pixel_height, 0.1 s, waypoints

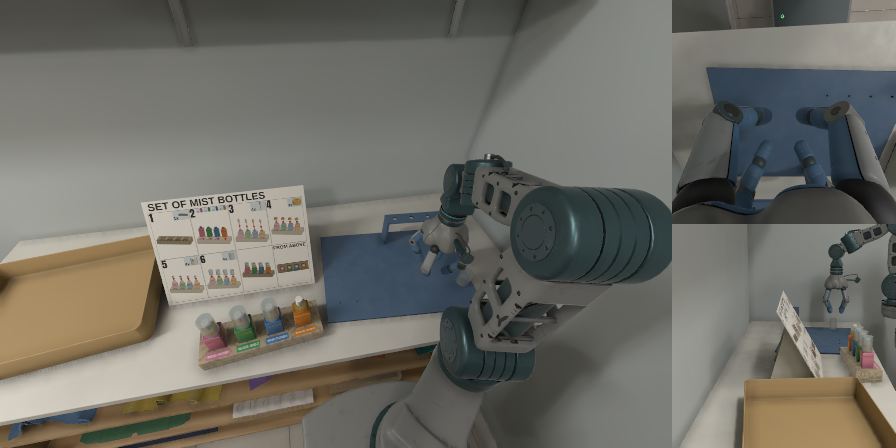R 258 582 450, -1 100 -1, -79 -1 62, 49, tips 0 -34 157, 35 0 158, 0 34 157, -34 0 157. Base. Camera 716, 0 70 72, 100 0 0

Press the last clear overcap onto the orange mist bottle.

R458258124499500498499t500500500i500500500m500500500r501500500 B500500500
